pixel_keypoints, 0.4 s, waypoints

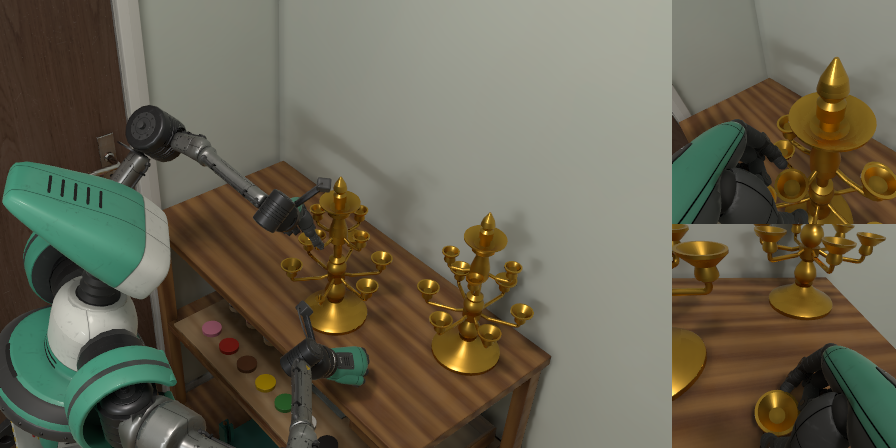R 19 299 1762, -9 37 92, 99 -9 14, 28, tips 15 17 124, 15 75 125, 6 44 70, -9 40 61, -20 39 56. L -43 22 1736, 45 60 66, 29 60 -74, 29, tips 15 -16 125, 15 -77 125, 7 -43 74, -10 -40 64, -21 -39 58. Base. Camera 1336, 4 -79 -61

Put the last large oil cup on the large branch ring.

R512646486498671488514668486t500508499i501493499m500500495r499501496l500501497 L431436497464503495457479498t500500500i500500500m500500500r500500501l500500501 B500500500
